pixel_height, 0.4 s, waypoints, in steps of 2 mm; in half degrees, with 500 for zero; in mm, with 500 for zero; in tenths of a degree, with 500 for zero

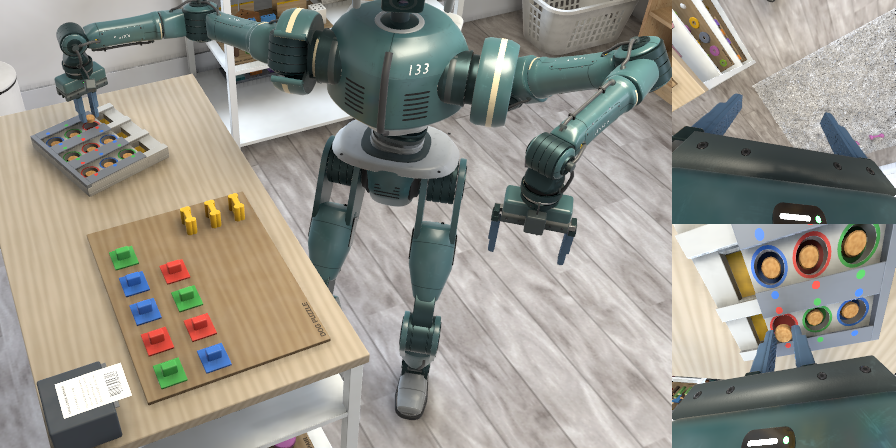R -581 1181 1675, 0 100 1, -71 1 -70, 23. L 358 1006 1041, 0 100 0, 97 0 -26, 110. Base. Camera 2092, 1 67 74, 100 -2 0

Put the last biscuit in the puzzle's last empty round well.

R089118448499500500497 B500500500
